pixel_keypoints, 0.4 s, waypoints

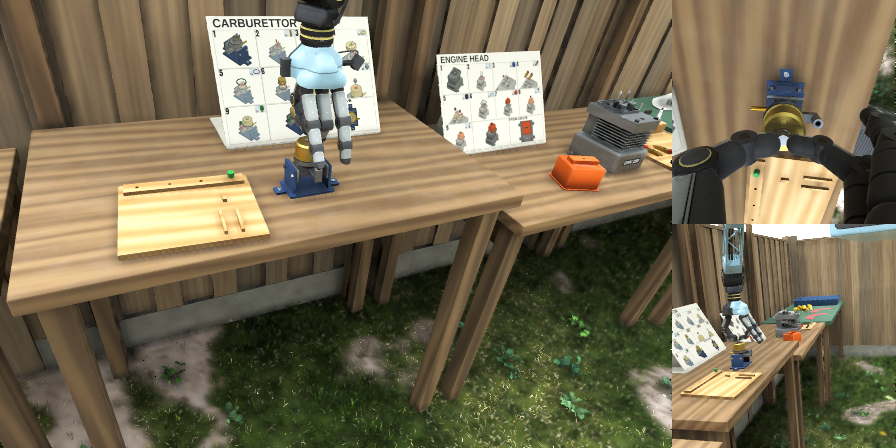R -51 -178 902, -9 81 58, 44 56 -70, 6, tips 0 -16 158, 30 95 176, 0 13 160, -30 108 170. Camera 503, 9 -81 -58

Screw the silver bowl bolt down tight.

R478277502475364500472369503t500505497i500500500m500491495r500501499
